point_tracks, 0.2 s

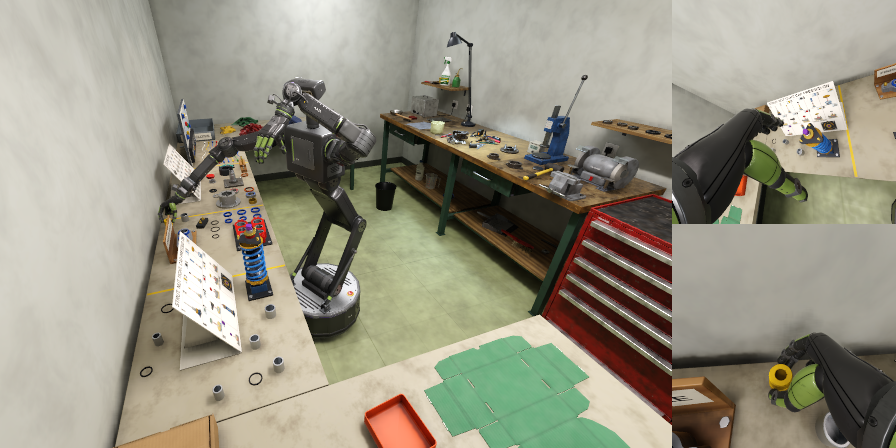R -902 -20 1738, -3 100 1, -100 -3 8, 40, tips 15 18 125, 23 73 126, 6 72 125, -10 40 66, -21 39 59. L -234 -249 1171, 0 86 52, 68 -38 62, 96, tips 15 12 123, 21 -106 124, 4 -106 125, -13 -107 122, -28 -104 102. Base. Camera 929, 0 -86 -51
0: (167.3, 196.9, 1.737)
1: (172.2, 219.5, 1.736)
2: (161.5, 219.2, 1.741)
3: (0.015, 0.018, 0.125)
4: (0.023, 0.073, 0.126)
5: (0.006, 0.072, 0.125)
6: (-0.010, 0.040, 0.066)
7: (-0.021, 0.039, 0.059)
10: (266.5, 120.2, 1.109)
11: (282.8, 150.3, 1.207)
12: (256.8, 158.1, 1.134)
13: (0.015, 0.012, 0.123)
14: (0.021, -0.106, 0.124)
15: (0.004, -0.106, 0.125)
16: (-0.013, -0.107, 0.122)
17: (-0.028, -0.104, 0.102)
base: (0.000, 0.000, 0.000)

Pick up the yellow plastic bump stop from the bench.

0: (167.4, 197.1, 1.737)
1: (171.5, 219.6, 1.736)
2: (162.4, 219.3, 1.740)
3: (0.015, 0.023, 0.125)
4: (0.023, 0.067, 0.126)
5: (0.006, 0.067, 0.125)
6: (-0.010, 0.041, 0.066)
7: (-0.021, 0.039, 0.060)
10: (266.5, 120.2, 1.109)
11: (282.7, 150.3, 1.207)
12: (256.8, 158.2, 1.134)
